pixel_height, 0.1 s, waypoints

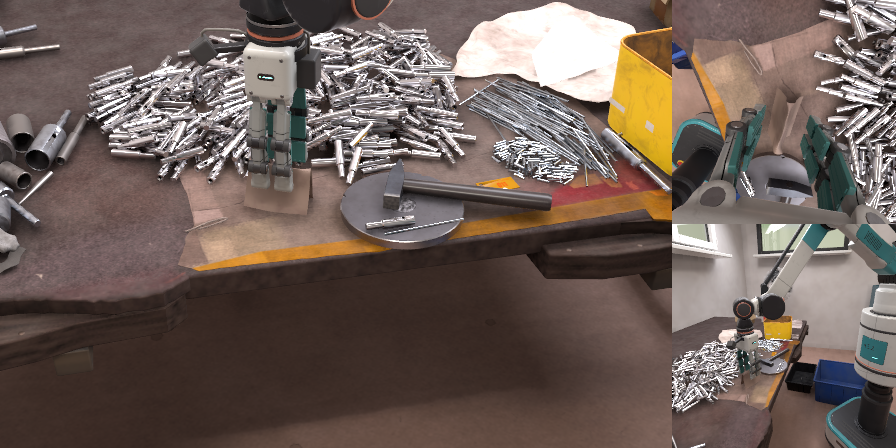R -63 576 926, 0 100 0, 22 0 98, 56. Camera 639, 0 59 81, 100 -1 0

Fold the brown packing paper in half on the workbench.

R279170047500500500500
